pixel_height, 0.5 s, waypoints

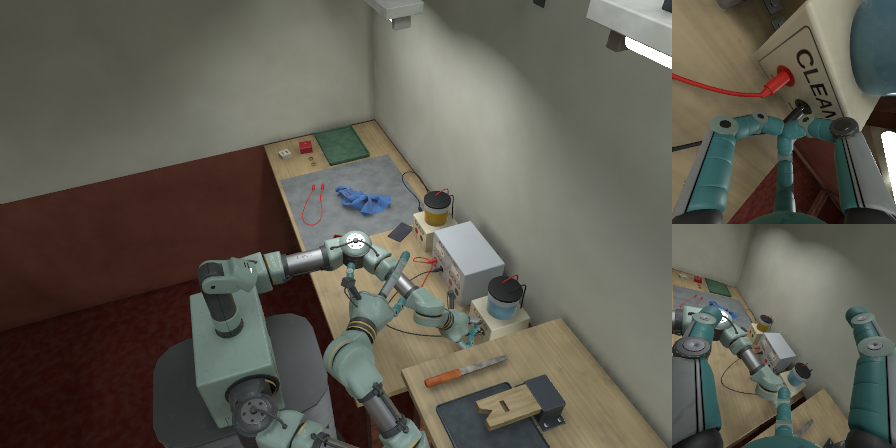R 48 801 706, 36 7 93, 93 1 -36, 142, tips 0 -82 147, 71 41 147, -71 41 147. L 316 1240 842, 61 77 18, 74 -64 22, 1, tips 0 7 130, 9 -3 133, -9 -3 133. Base. Camera 1285, -5 67 74, 100 8 0

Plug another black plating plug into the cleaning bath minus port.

R384276485500500500500 L466335046500500500499t500498498i491503494m509503494 B500500500
